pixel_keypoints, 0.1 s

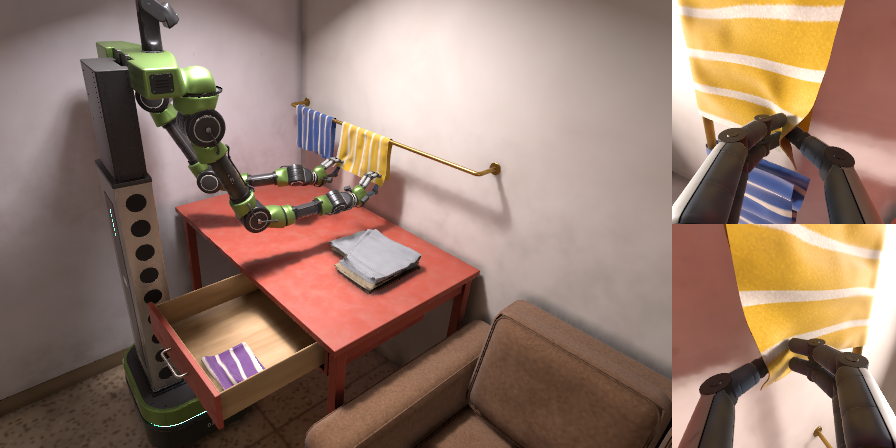R 174 -191 1914, 69 -67 28, -34 -64 -69, 5, tips 0 -10 141, 12 13 143, -12 12 143. L 14 -269 2044, 74 -54 39, 21 75 63, 0, tips 0 7 147, 12 -5 148, -12 -5 148. Base. Camera 1747, 4 -88 -47

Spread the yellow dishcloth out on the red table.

R521458500543434502540425498t500496503i500502502m500503502 Lt500473483i500521489m500522489 B500500500
